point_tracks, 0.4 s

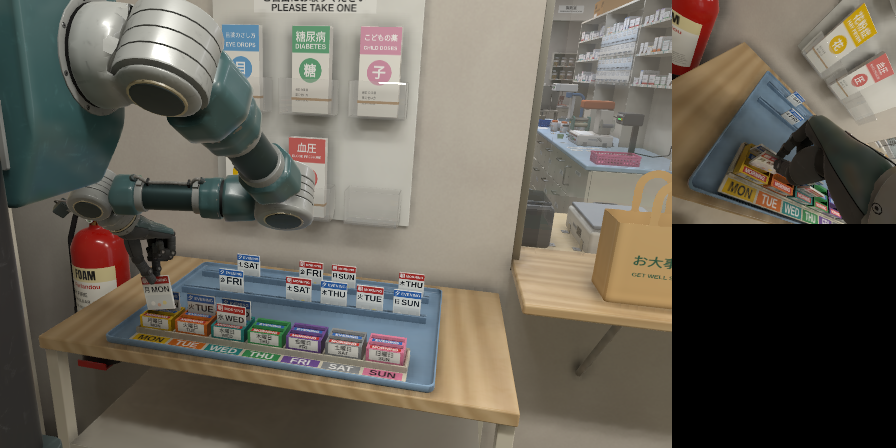R -357 101 1022, 14 95 28, 32 -31 90, 0, tips 16 39 124, 17 54 126, 6 45 63, -10 43 56, -22 42 51. Base. Camera 527, 3 -96 -28
0: (138.4, 216.3, 0.988)
1: (150.3, 276.4, 1.013)
2: (156.7, 272.3, 1.031)
3: (0.016, 0.039, 0.124)
4: (0.017, 0.054, 0.126)
5: (0.006, 0.045, 0.063)
6: (-0.010, 0.043, 0.056)
7: (-0.022, 0.042, 0.051)
base: (0.000, 0.000, 0.000)

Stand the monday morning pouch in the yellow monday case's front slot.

0: (136.4, 222.1, 0.989)
1: (148.5, 281.6, 1.016)
2: (155.0, 277.3, 1.034)
3: (0.018, 0.050, 0.120)
4: (0.019, 0.042, 0.122)
6: (-0.010, 0.044, 0.056)
